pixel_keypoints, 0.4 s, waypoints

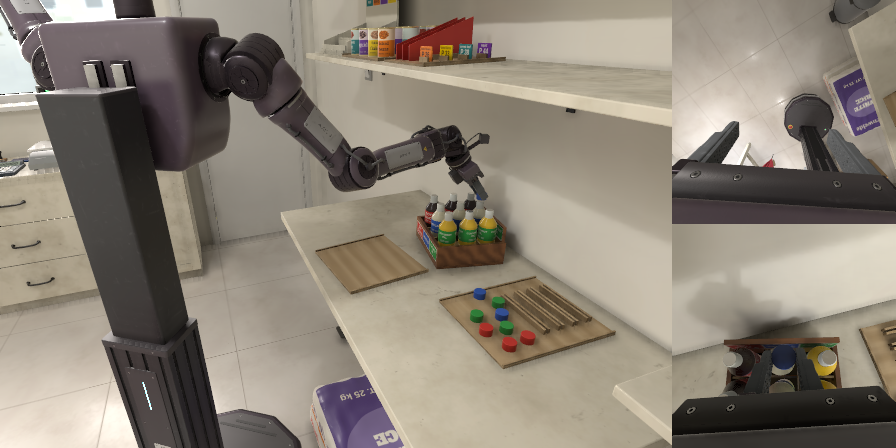R 430 -92 1246, 60 69 42, 15 42 -90, 29. L -562 -419 1277, 4 91 42, 96 8 -26, 110. Base. Camera 647, -4 -91 -42

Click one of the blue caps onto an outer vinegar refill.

R624407506641449497644453517 L307230499335294499299294499 B500500500
